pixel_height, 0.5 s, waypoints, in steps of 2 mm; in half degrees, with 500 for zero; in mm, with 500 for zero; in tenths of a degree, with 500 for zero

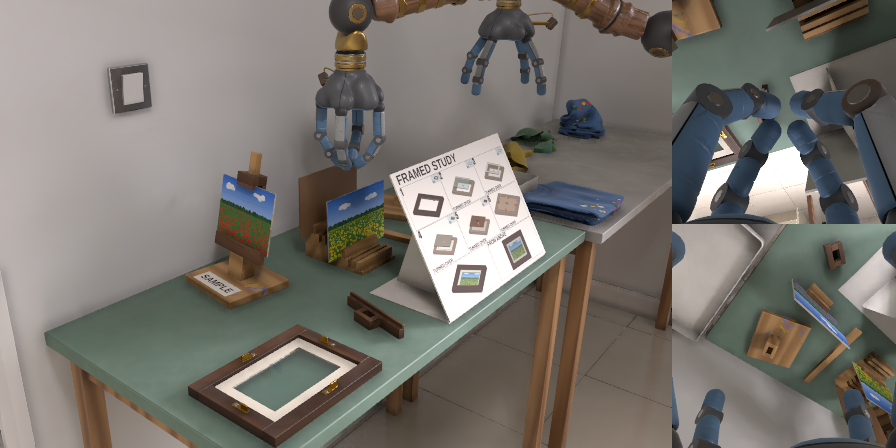R 415 303 1716, 0 100 0, -71 0 -70, 195, tips 0 -110 179, 109 0 179, 0 109 179, -109 0 179. L 26 384 1309, 0 100 -1, 29 1 96, 19, tips 0 21 177, 18 0 176, 0 -17 176, -18 0 176. Base. Camera 1433, 0 37 93, 100 0 0

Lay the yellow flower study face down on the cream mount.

R501082565500500500500t500500500m500500500r500500500 L358159508501456500509t500502502i505500503m500494503r495500503 B500500500
